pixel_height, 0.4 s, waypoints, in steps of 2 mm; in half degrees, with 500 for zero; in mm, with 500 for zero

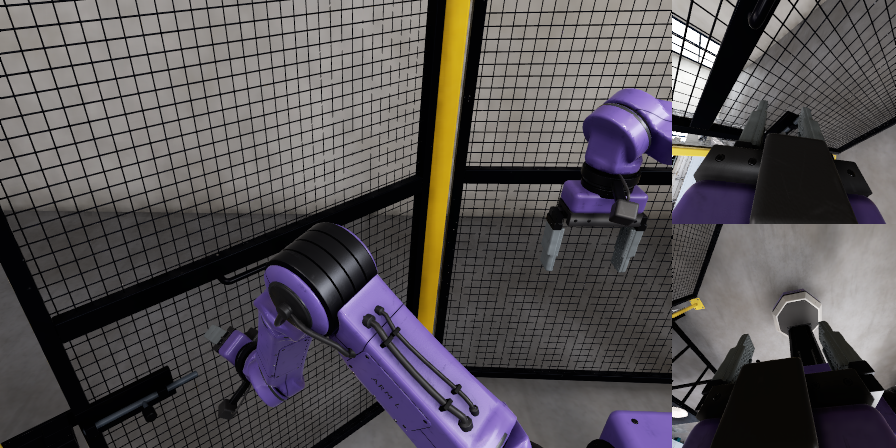R 362 425 579, 0 100 0, 100 0 -6, 94. L -234 661 661, -61 35 71, 54 84 6, 46. Camera 1569, -1 52 85, 100 2 0

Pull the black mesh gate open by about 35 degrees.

R583259572500500500500 L263281490495541542500
